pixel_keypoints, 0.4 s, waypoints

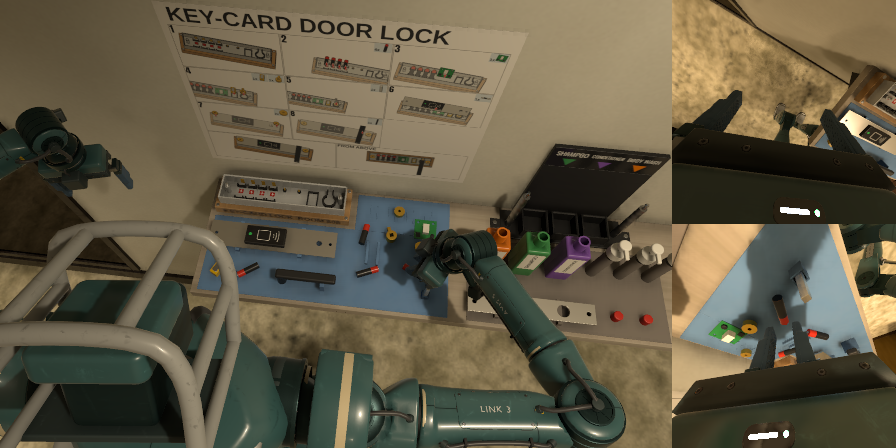R 168 85 1055, -34 19 92, -57 74 -36, 24. L -480 -76 1011, -1 36 93, 99 -13 6, 110. Base. Camera 1034, 0 -44 -90

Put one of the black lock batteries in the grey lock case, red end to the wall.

R607558531581556527572580527 L234399500 B500500500
